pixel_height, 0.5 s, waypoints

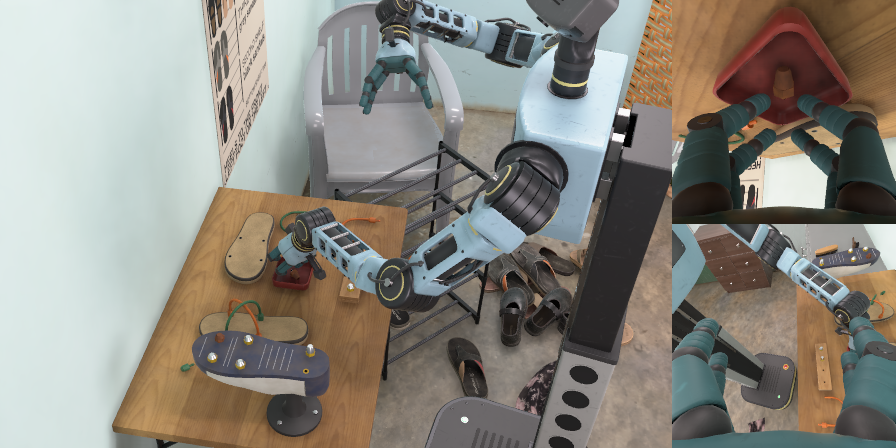R 127 923 1421, -1 51 -86, -97 19 13, 112, tips 19 -66 131, 19 66 131, -19 66 131, -19 -66 131. L -109 1307 1343, -32 86 40, -79 -1 -61, 23, tips 18 19 131, 19 -20 131, -19 -15 129, -19 15 130. Base. Camera 1341, 0 66 75, 100 0 0

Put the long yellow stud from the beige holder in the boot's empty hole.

R395101418500500500500 L298253058486528506499t500500499i500500499m500496502r500504502 B500500500
